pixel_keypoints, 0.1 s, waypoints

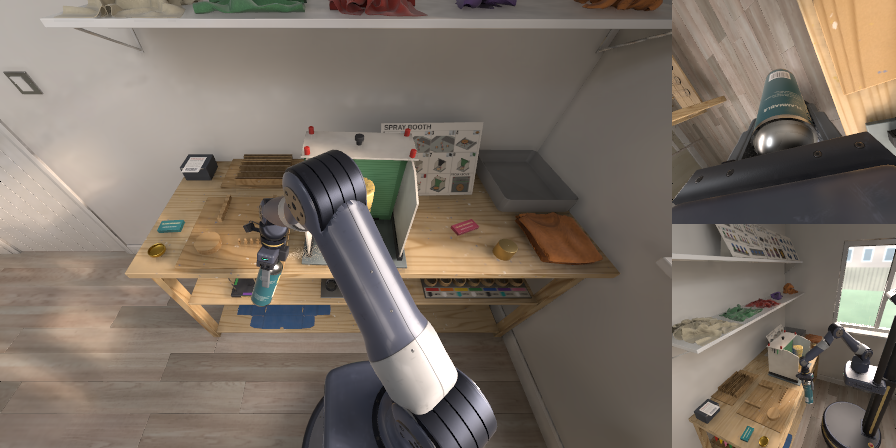R -199 154 785, -19 84 52, 15 -50 86, 65. Base. Head 0 49. Camera 786, 0 -66 -75

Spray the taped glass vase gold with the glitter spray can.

R434526517429585524438561511 B499500500 E502501
